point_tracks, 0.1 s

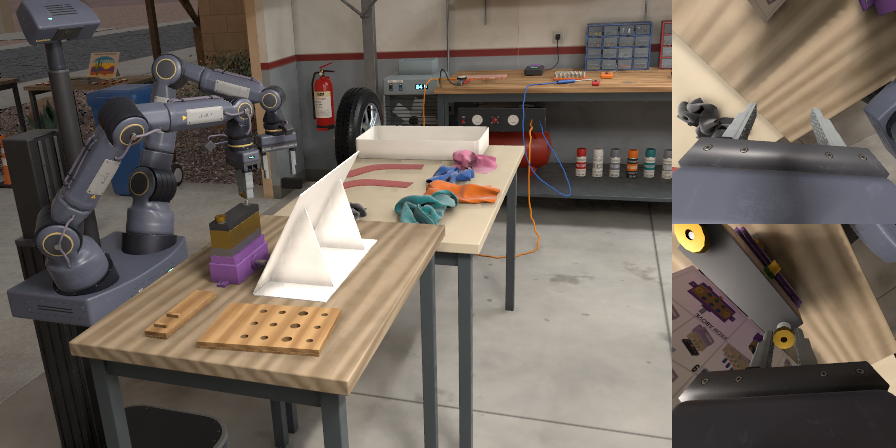R -241 -85 1896, 7 94 33, -56 -24 79, 28. L -170 -156 2136, 7 94 32, -90 19 -38, 74. Base. Camera 723, -6 -94 -33
0: (240.1, 147.8, 1.857)
1: (249.2, 193.3, 1.877)
2: (240.9, 189.7, 1.915)
10: (275.0, 132.3, 2.097)
11: (264.1, 174.1, 2.118)
12: (293.1, 168.9, 2.154)
base: (0.000, 0.000, 0.000)

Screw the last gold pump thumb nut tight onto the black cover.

0: (239.9, 148.2, 1.858)
1: (246.5, 192.6, 1.889)
2: (243.0, 191.1, 1.905)
10: (274.9, 132.3, 2.097)
11: (264.1, 174.1, 2.118)
12: (293.1, 168.9, 2.153)
